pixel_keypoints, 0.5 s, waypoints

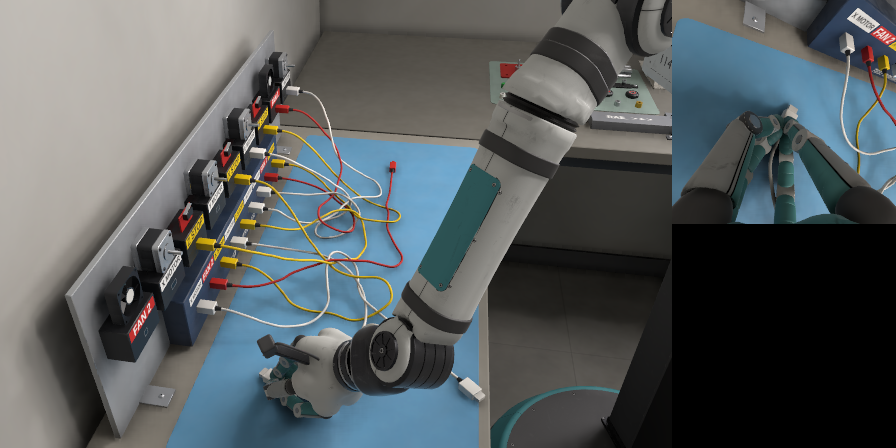R -70 210 849, -59 30 75, 73 -21 66, 11, tips 0 -13 147, 8 -2 151, 9 12 147, -4 11 146, -8 -5 147. Camera 688, -1 -81 -59

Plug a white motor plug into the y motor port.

R500697484442720490454711481t500509496i488504492m493491495r503490496l509505495
